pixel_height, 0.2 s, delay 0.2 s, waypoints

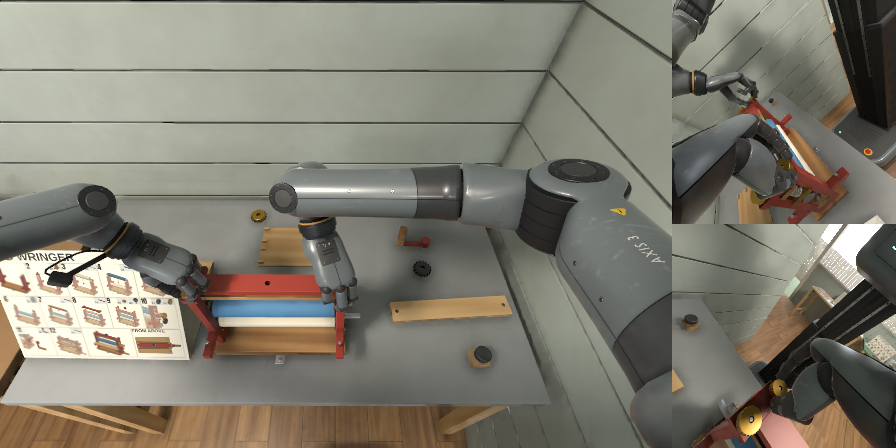R 7 562 298, 0 100 0, 35 0 -94, 21, tips 17 28 123, 25 66 124, 6 66 124, -13 40 66. L -292 564 293, 0 100 1, -99 0 14, 15, tips 19 -32 123, 25 -60 124, 6 -65 124, -13 -40 64. Base. Head 0 50. Camera 850, 0 77 64, 100 0 0

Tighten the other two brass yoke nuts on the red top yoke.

R339290287500570500481t502517495i499491498m500492497r500500498 L184291286500587501485t501479492i499510497m500513495r500500495 B500500500 E501499
